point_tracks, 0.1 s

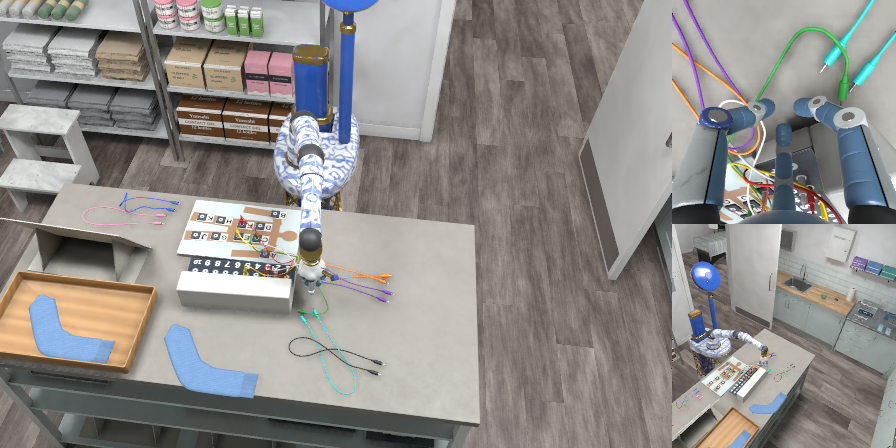R -79 211 2086, 0 64 77, -89 36 -29, 23, tips 0 -19 146, 17 10 146, -17 9 146. Base. Camera 1796, 1 -65 -76
0: (310.8, 264.0, 1.994)
1: (317.5, 282.1, 2.093)
2: (306.3, 287.0, 2.080)
3: (0.000, -0.019, 0.146)
4: (0.017, 0.010, 0.146)
5: (-0.017, 0.009, 0.146)
base: (0.000, 0.000, 0.000)

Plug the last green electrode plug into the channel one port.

0: (310.7, 264.3, 1.994)
1: (317.5, 282.5, 2.092)
2: (306.3, 287.3, 2.080)
3: (0.000, -0.020, 0.147)
5: (-0.017, 0.010, 0.147)
